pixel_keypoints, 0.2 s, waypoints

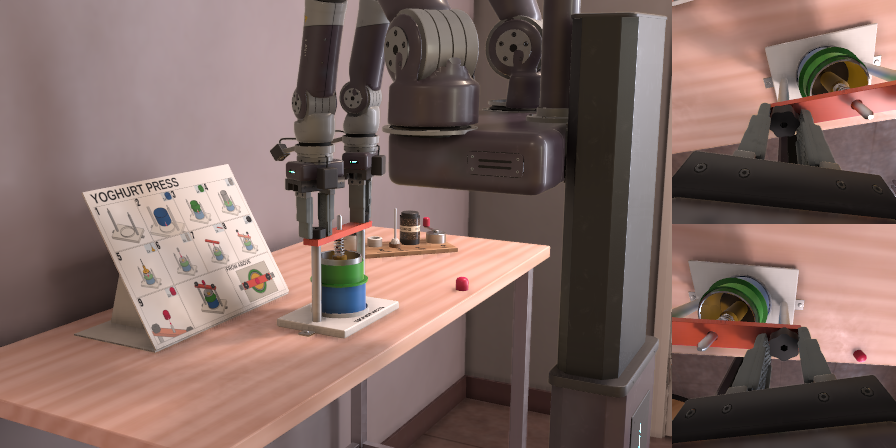R 47 -19 1718, 0 98 20, 27 -19 94, 34. L -36 10 1581, 0 98 20, 79 -13 60, 33. Base. Camera 506, 0 -98 -20

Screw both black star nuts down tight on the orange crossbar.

R524391499520489497528478504 L479407500494503503464511497 B500500500
